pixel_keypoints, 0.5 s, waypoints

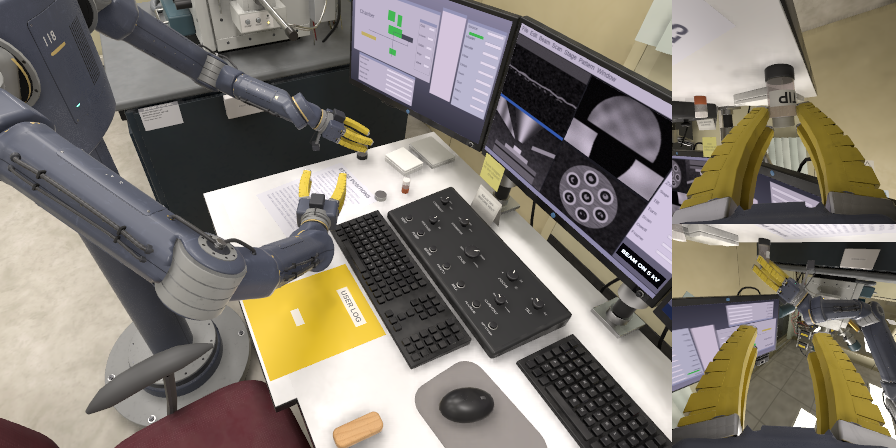R -27 -114 1107, 12 -71 69, -99 -9 8, 68. L 96 -262 1385, 85 28 44, -13 -71 69, 31. Camera 1616, 0 -70 -72

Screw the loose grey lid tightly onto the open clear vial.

R481481500504433500473429500 L485338467519359462520365477
